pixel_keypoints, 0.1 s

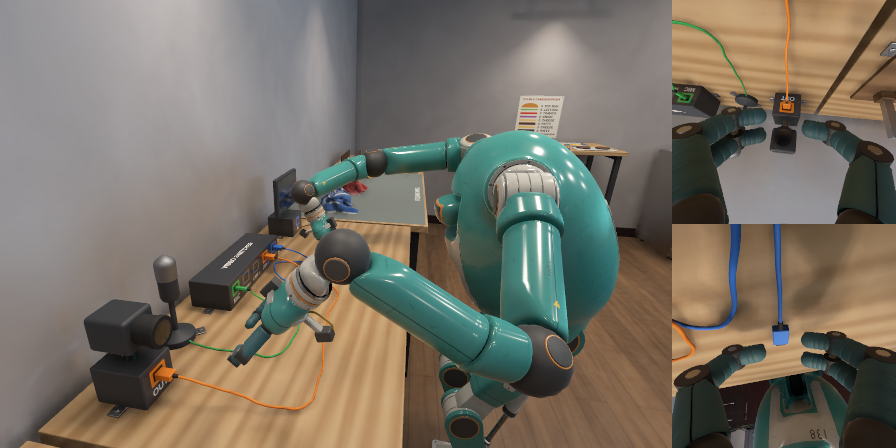R 12 108 1125, 46 85 23, 33 -41 85, 34, tips 0 -27 129, 12 25 130, -12 25 130. L -143 185 579, -65 61 46, -25 40 -88, 35, tips 0 26 129, 12 -25 130, -12 -26 131. Base. Camera 518, 0 -94 -34

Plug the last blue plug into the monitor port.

R485503501500560497507545504t500500500i500500500m500500500 L454615500400693496418654503t500500500i500500500m500500500
